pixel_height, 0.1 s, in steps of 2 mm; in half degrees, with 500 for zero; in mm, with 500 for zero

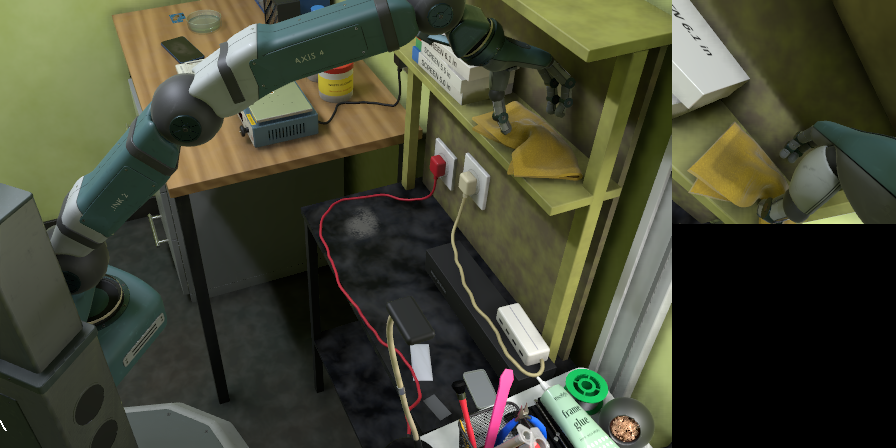R 271 555 869, 25 96 -15, 93 -19 31, 63, tips 15 9 124, 21 85 125, 4 89 125. Camera 1672, -1 66 75, 100 2 0

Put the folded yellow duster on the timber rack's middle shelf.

R522108566499499496498t500500500i500501500m500496500
